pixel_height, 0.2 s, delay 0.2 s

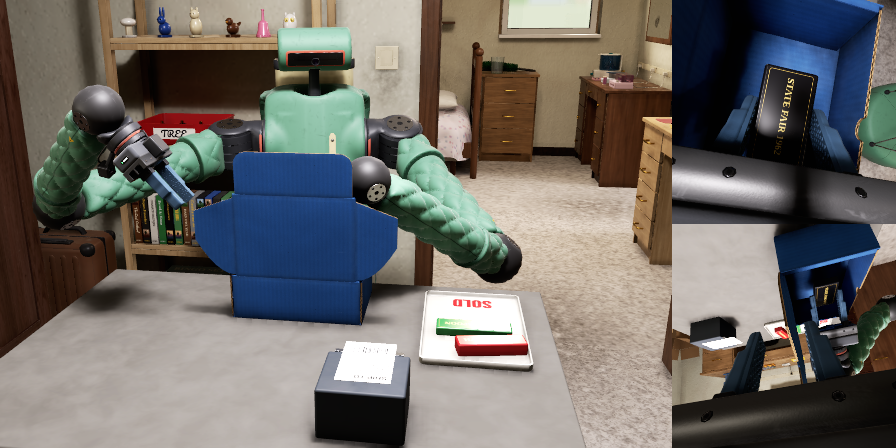R -280 320 1186, 66 74 -11, 17 0 99, 40. L -60 472 1239, -55 83 10, 16 0 99, 51. Base. Camera 550, 0 30 95, 100 1 0

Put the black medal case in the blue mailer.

R180197230500500500500 L306289026500500500494 B500500500
